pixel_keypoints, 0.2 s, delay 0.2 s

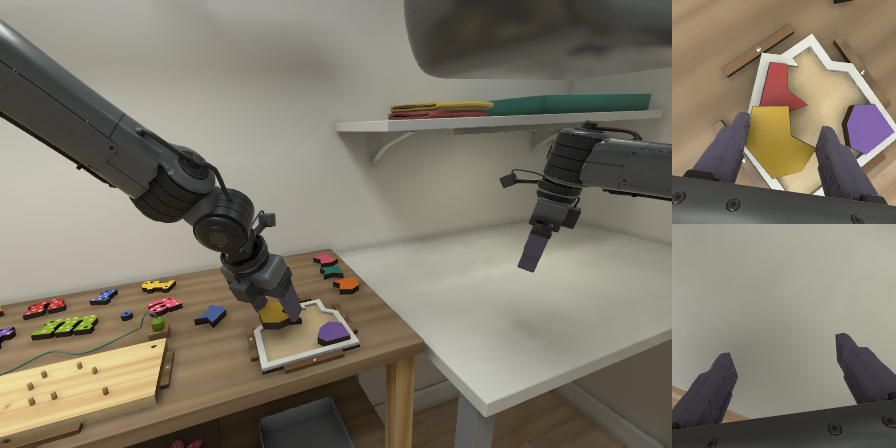R 393 62 653, -13 91 40, 57 -26 78, 94. L -105 148 575, 22 73 64, 91 9 -41, 64. Base. Camera 365, -4 -96 -29

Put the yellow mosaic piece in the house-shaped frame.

R715462500 L414565499458638497426623496 B500500500
